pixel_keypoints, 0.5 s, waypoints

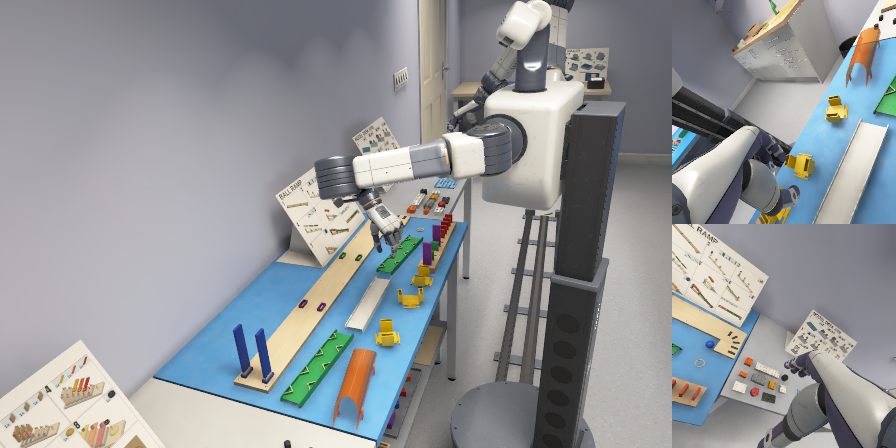R 486 -336 1838, 9 90 42, -81 -18 56, 96, tips 15 -12 123, 21 106 124, 4 106 125, -13 107 122, -28 104 102. L 147 81 1420, 12 89 44, -63 -27 73, 23, tips 15 -21 124, 15 -74 125, 6 -43 74, -10 -41 66, -21 -39 60. Base. Camera 842, -9 -90 -42

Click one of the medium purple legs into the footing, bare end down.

R626320500640369500611365500 L585468592579518584594521591t500500500i500500500m500500500r500500500l500500500 B500500500
